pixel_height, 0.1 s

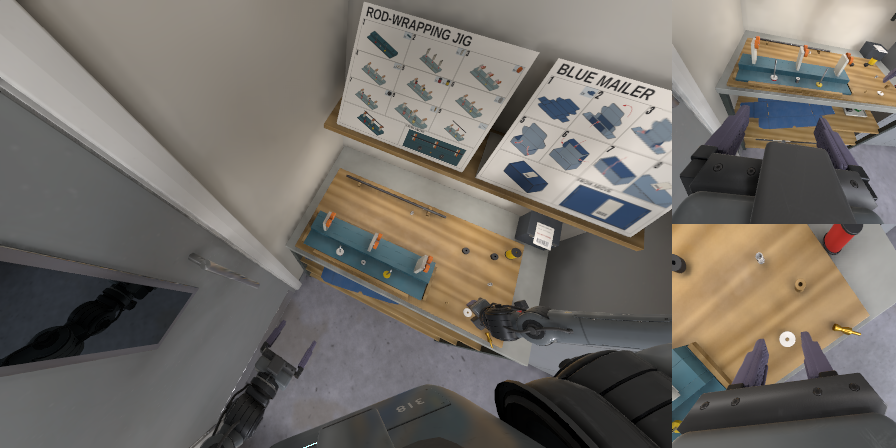R 481 867 19, 24 96 16, 58 0 -82, 47. L -111 756 -49, 47 42 78, 86 0 -52, 94. Base. Camera 956, 0 93 36, 100 0 0

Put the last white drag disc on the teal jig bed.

R477311081500503500500 L296335201 B500500500
